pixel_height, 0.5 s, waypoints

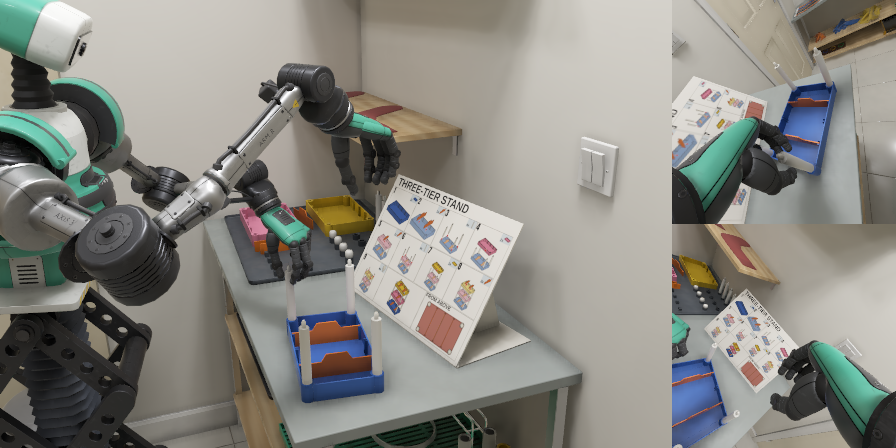R 31 296 1007, 10 99 12, 65 -16 74, 29, tips 15 25 124, 21 69 125, 4 69 125, -12 70 122, -28 72 109. L -119 555 1219, -1 100 0, -81 -1 58, 24, tips 15 -27 124, 24 -66 125, 6 -67 125, -10 -40 66, -22 -39 59. Base. Camera 694, -1 34 94, 100 4 0

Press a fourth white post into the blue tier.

R361180398500500500501t500500500i500500500m500500500r500500500l500500500 L287274139500500500488t500493500i500508500m500506501r500500500l501500499 B500500500
